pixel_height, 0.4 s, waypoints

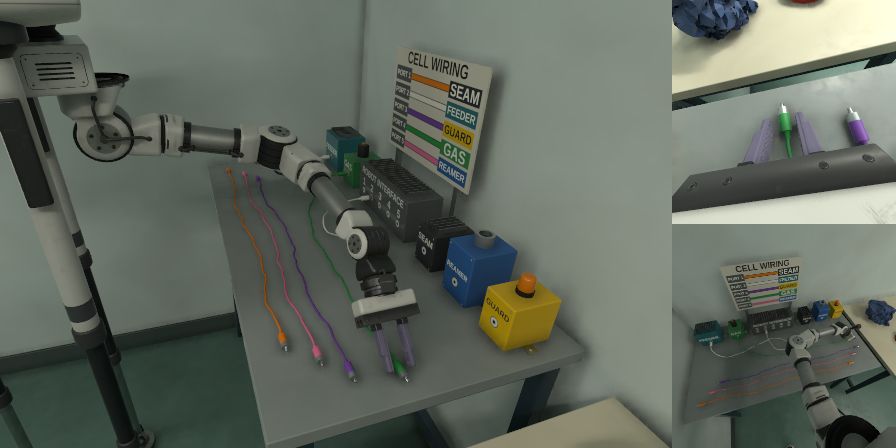R 128 567 537, 25 69 -68, -94 0 -34, 32. Base. Camera 583, 1 48 88, 100 -3 0

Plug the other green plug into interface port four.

R398361016500500500468 B500500500
